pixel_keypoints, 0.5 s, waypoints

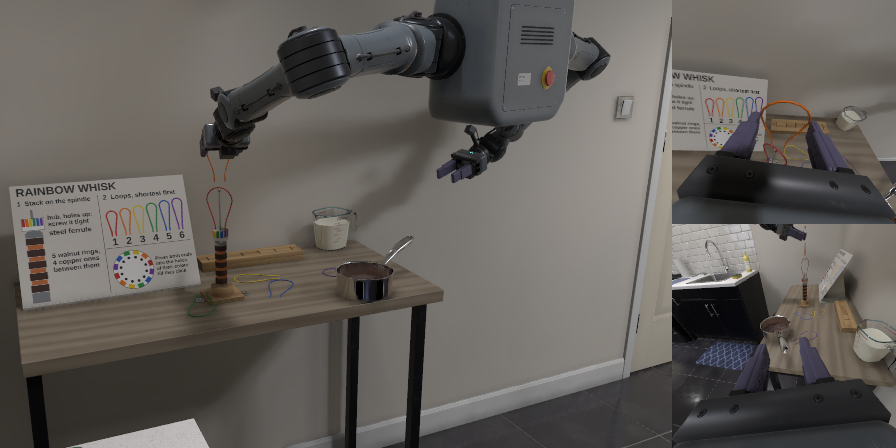R 319 -140 1908, -73 43 -53, -67 -27 70, 43. L -269 -173 1548, -30 18 94, 95 -6 32, 65. Base. Camera 617, 2 -96 -26

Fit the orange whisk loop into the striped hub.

R636402500 L390392507399413505366414508 B500500500
